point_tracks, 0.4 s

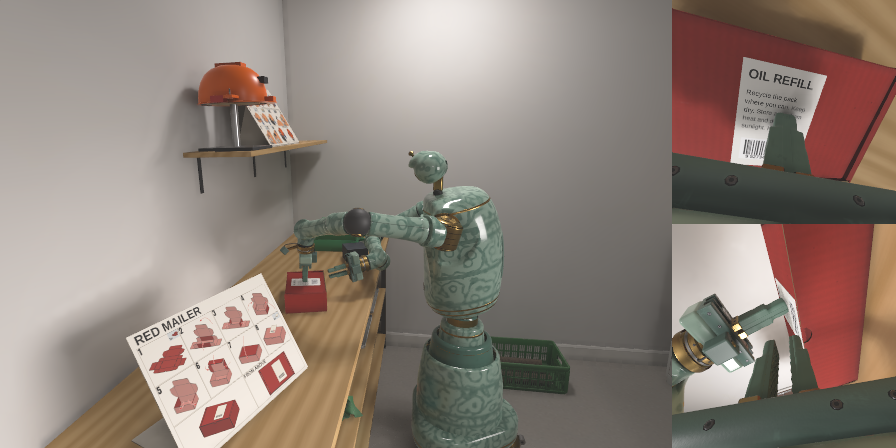R -18 198 1630, -95 25 -21, 20 95 24, 13. L -124 217 1623, -4 92 38, -8 -38 92, 0. Base. Camera 668, -3 -97 -23
0: (358.3, 264.2, 1.655)
1: (329.6, 268.5, 1.626)
2: (331.2, 276.0, 1.634)
10: (304.5, 250.3, 1.578)
11: (304.0, 276.0, 1.632)
12: (304.0, 278.5, 1.614)
base: (0.000, 0.000, 0.000)

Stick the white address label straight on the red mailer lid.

0: (358.1, 264.3, 1.655)
1: (329.4, 268.6, 1.627)
2: (331.0, 276.1, 1.635)
10: (309.3, 247.8, 1.577)
11: (311.3, 273.5, 1.633)
12: (311.4, 276.0, 1.614)
